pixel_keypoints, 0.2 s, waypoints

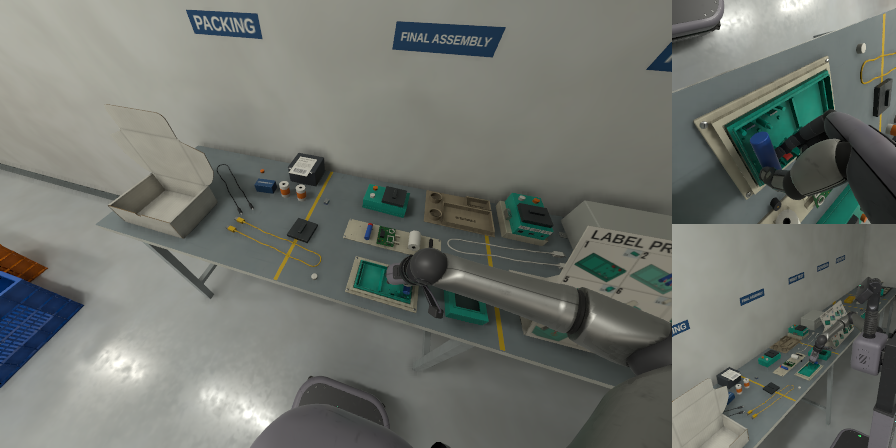R 193 156 616, 55 30 78, -83 10 54, 7, tips 13 25 104, 13 51 106, 6 38 53, -9 36 47. Base. Camera 621, 0 -64 -77

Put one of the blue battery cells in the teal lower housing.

R552575501571583505564583498t501507498i501493498m500500500r500500500 B500500500
